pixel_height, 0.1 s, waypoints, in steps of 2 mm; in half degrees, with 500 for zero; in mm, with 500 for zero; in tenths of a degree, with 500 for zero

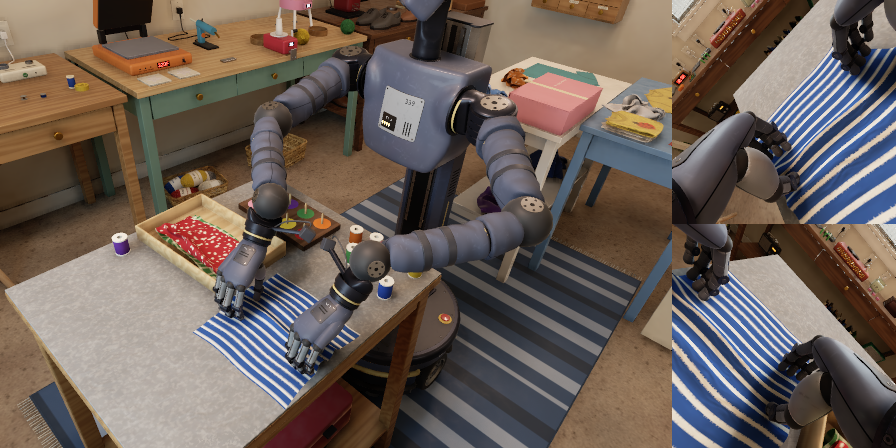R -132 730 696, 0 100 0, -49 0 -87, 45, tips 15 16 125, 21 76 126, 4 76 125, -12 77 122, -27 78 110. L 1 730 581, -1 100 -1, 82 2 57, 30, tips 15 -24 124, 21 -69 125, 4 -69 125, -13 -69 122, -28 -71 109. Base. Camera 1525, 4 59 81, 100 -7 0

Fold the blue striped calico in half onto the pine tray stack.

R247306395500500500501t499500500i500500500m500500500r500500500l500500500 L308354395501500498490t501490498i500505499m500502499r500506500l500506500 B500500500
